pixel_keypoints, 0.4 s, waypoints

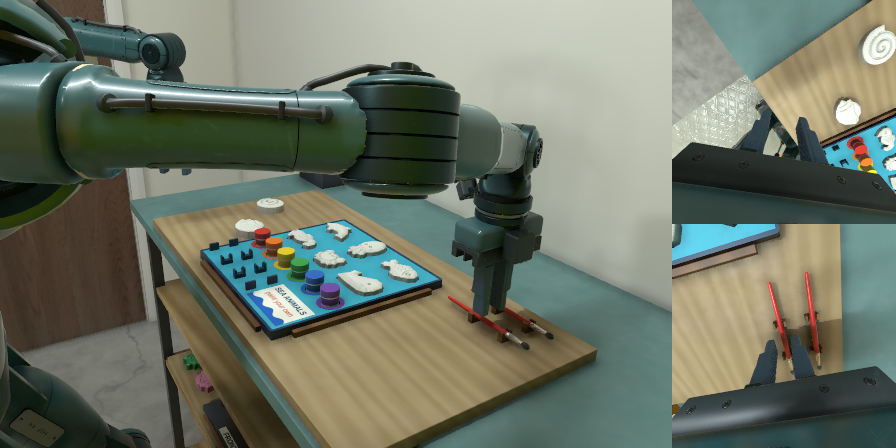R 204 104 739, -1 93 37, 86 -18 47, 20. L -303 -107 1045, -1 93 38, 97 10 -22, 35. Base. Camera 431, 1 -93 -38

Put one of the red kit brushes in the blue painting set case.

R660516511638644510660632510 L333318500 B500500500
